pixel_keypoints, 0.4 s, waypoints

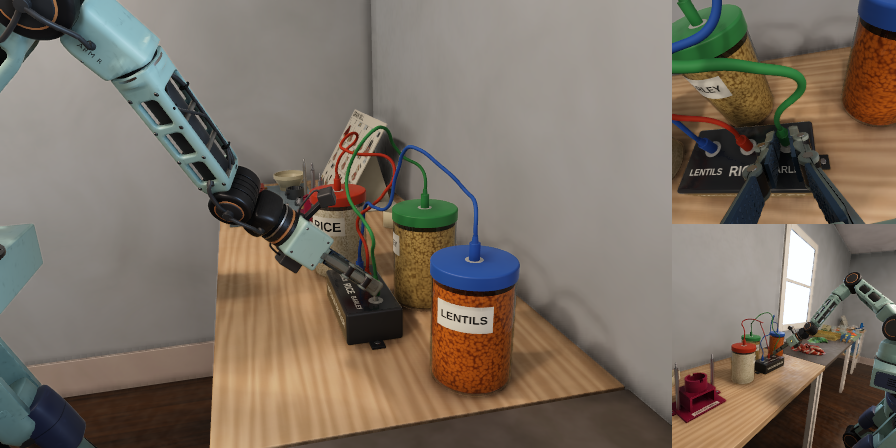R 54 100 920, 73 51 46, 37 27 -89, 14. Base. Camera 487, -4 -95 -32

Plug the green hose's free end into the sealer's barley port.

R479539502528586495532593509 B500500500
